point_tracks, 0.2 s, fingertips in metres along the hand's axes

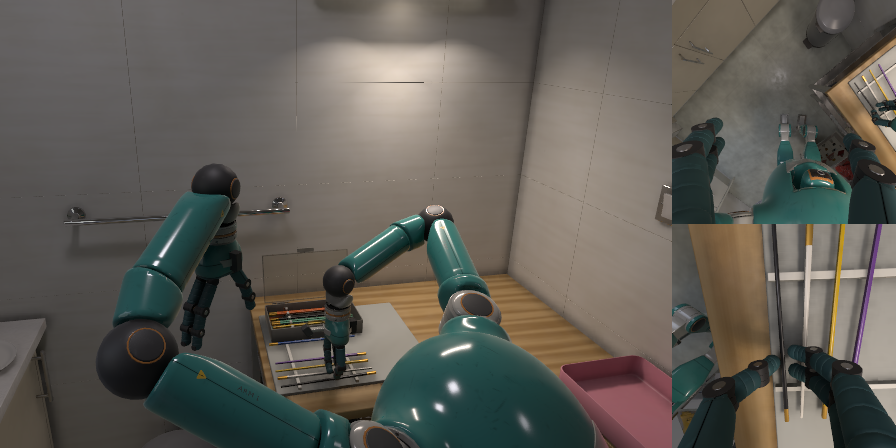R -1 349 1300, -3 94 33, -26 -33 91, 8, tips 0 -13 146, 12 12 147, -12 12 147. L -193 162 927, -3 94 33, 50 -28 82, 126, tips 0 75 145, 12 -74 147, -12 -74 147. Base. Camera 806, 2 -94 -33
0: (336.2, 325.1, 1.260)
1: (336.2, 372.7, 1.287)
2: (333.1, 366.0, 1.312)
3 thumb: (0.000, -0.013, 0.146)
4 index: (0.012, 0.012, 0.147)
5 middle: (-0.012, 0.012, 0.147)
10: (218.3, 253.3, 0.887)
11: (248.6, 301.4, 0.987)
12: (190.8, 337.7, 0.867)
13 thumb: (0.000, 0.075, 0.145)
14 index: (0.012, -0.074, 0.147)
15 middle: (-0.012, -0.074, 0.147)
base: (0.000, 0.000, 0.000)

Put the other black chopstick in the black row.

0: (336.9, 328.2, 1.262)
1: (337.0, 375.7, 1.289)
2: (333.9, 368.9, 1.315)
10: (218.3, 253.4, 0.888)
11: (248.5, 301.5, 0.988)
12: (190.7, 337.8, 0.868)
